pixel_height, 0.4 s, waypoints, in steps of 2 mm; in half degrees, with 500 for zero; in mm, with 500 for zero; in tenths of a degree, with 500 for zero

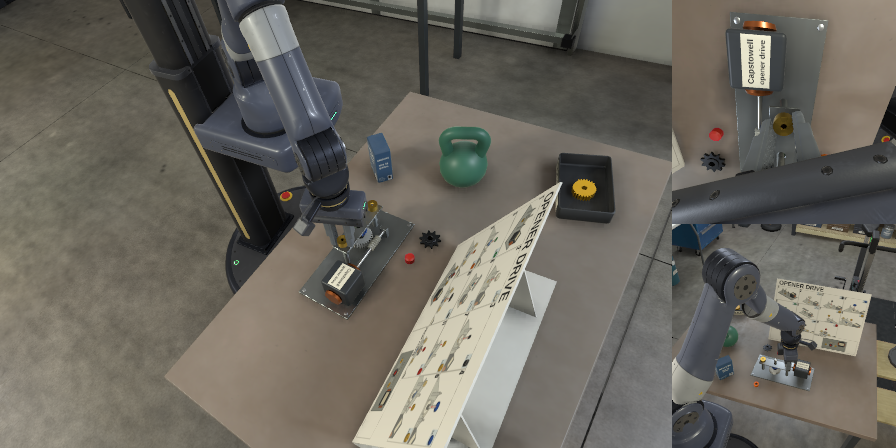R -110 722 542, 0 100 0, -97 0 24, 22. Base. Camera 1541, -13 77 62, 99 17 0

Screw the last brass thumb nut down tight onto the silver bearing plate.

R342238408500511500478 B500500500
